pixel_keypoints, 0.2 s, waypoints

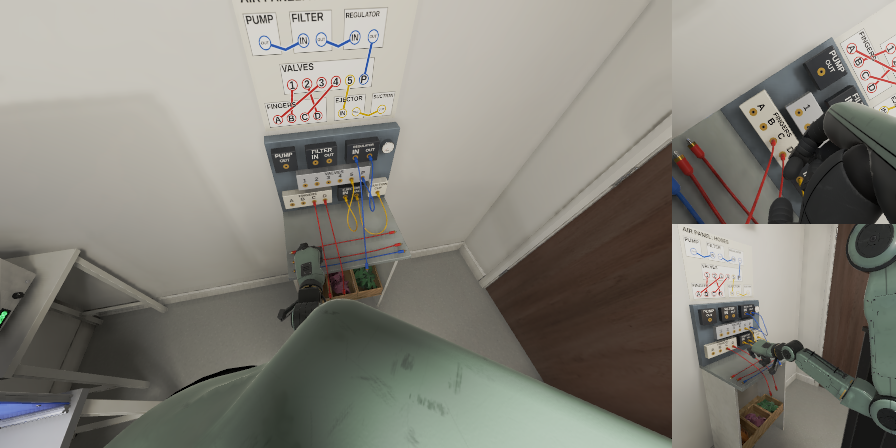R -76 127 807, 20 3 98, -31 -95 10, 11, tips 22 35 129, 24 78 131, 8 52 89, -13 48 80. Base. Head -65 52. Camera 1625, 0 -62 -79

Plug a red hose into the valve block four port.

R464572488479567489475555490t500500500i500500500m500500500r500500500 B500500500 E501500
